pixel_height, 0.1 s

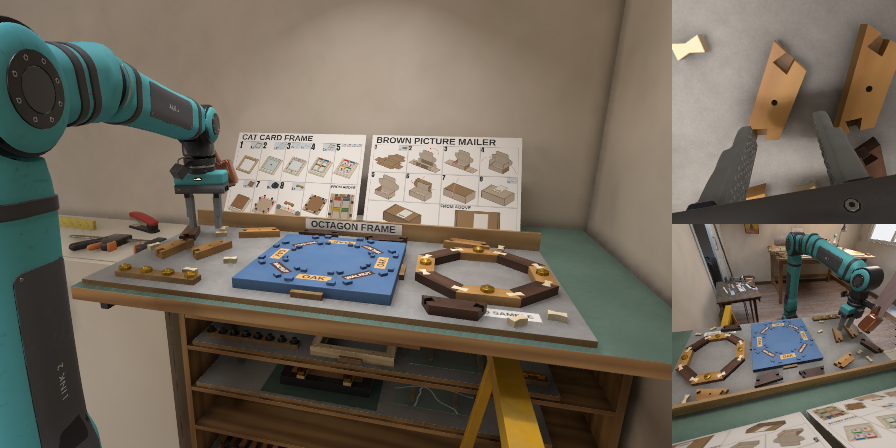R -303 256 944, 1 100 0, -100 1 1, 47. Base. Camera 338, 0 26 96, 100 -1 0

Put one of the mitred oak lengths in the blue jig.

R185223078500522501500 B500500500
